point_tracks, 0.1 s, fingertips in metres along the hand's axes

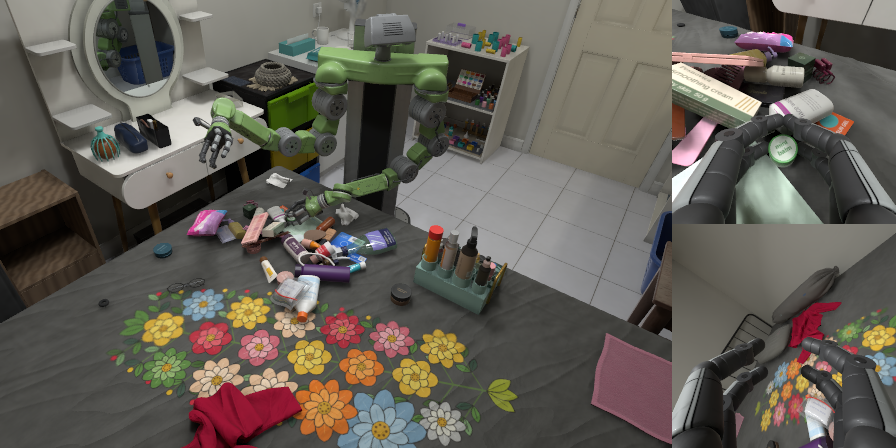R -386 -212 1384, 6 75 -66, -66 52 53, 40, tips 18 -28 147, 18 28 146, -18 28 147, -18 -28 147. L -196 -35 1859, -88 36 31, 2 -62 78, 0, tips 18 5 146, 18 -8 146, -18 -24 147, -18 23 147. Base. Camera 1163, 3 -79 -62
0: (217.5, 132.9, 1.463)
1: (217.9, 150.2, 1.368)
2: (208.0, 161.8, 1.400)
3 thumb: (0.018, -0.028, 0.147)
4 index: (0.018, 0.028, 0.146)
5 middle: (-0.018, 0.028, 0.147)
6 ring: (-0.018, -0.028, 0.147)
10: (313.4, 204.0, 1.823)
11: (289.2, 213.2, 1.867)
12: (288.7, 216.1, 1.852)
13 thumb: (0.018, 0.005, 0.146)
14 index: (0.018, -0.008, 0.146)
15 middle: (-0.018, -0.024, 0.147)
16 ring: (-0.018, 0.023, 0.147)
base: (0.000, 0.000, 0.000)

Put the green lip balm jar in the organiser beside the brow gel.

0: (217.5, 132.9, 1.463)
1: (217.9, 150.1, 1.368)
2: (208.0, 161.7, 1.400)
3 thumb: (0.018, -0.029, 0.146)
10: (313.4, 203.4, 1.821)
11: (289.2, 212.6, 1.865)
12: (288.7, 215.5, 1.850)
13 thumb: (0.018, 0.003, 0.145)
14 index: (0.018, -0.004, 0.144)
15 middle: (-0.018, -0.018, 0.146)
16 ring: (-0.018, 0.017, 0.145)
